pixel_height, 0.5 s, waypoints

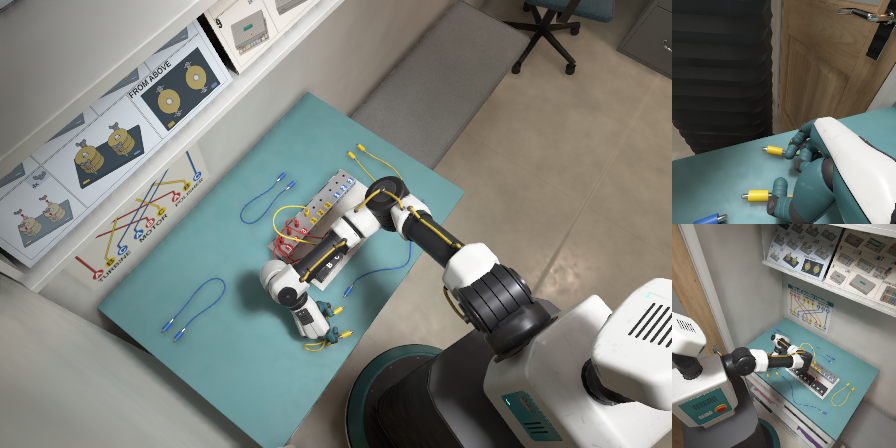R 59 1246 278, 51 85 15, 28 0 -96, 14, tips 17 27 106, 17 67 108, 6 44 74, -10 40 66, -22 39 59. Base. Camera 1272, 5 91 41, 100 -5 0

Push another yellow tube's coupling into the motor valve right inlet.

R322326042501493500501t500500500i500500500m500500500r500500501l500500500
